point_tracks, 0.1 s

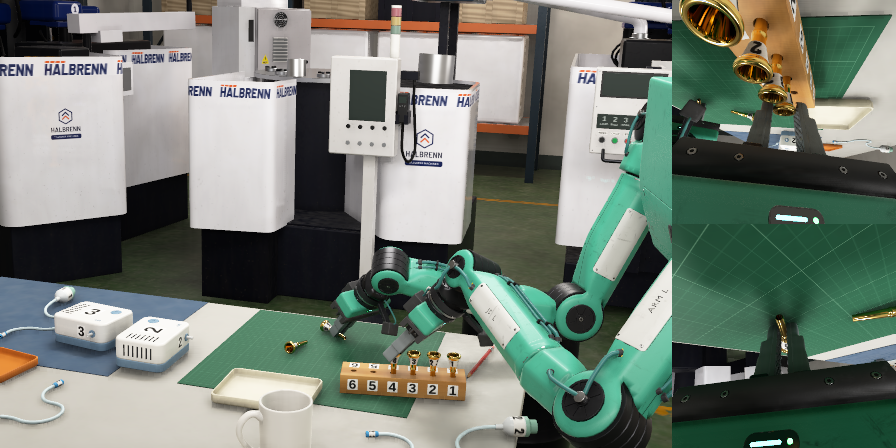R 5 218 1776, -47 62 63, -73 12 -67, 8. L 104 223 1507, -59 66 46, -49 16 -86, 23. Base. Camera 647, 3 -97 -24
0: (366.1, 295.8, 1.700)
1: (342.4, 327.0, 1.785)
2: (332.6, 329.8, 1.766)
10: (438.1, 307.4, 1.452)
11: (388.9, 353.3, 1.489)
12: (399.5, 346.1, 1.526)
base: (0.000, 0.000, 0.000)

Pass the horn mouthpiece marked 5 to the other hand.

0: (366.1, 294.9, 1.699)
1: (341.0, 326.6, 1.781)
2: (333.9, 328.6, 1.768)
10: (438.1, 308.4, 1.452)
11: (386.6, 355.9, 1.481)
12: (401.8, 345.6, 1.535)
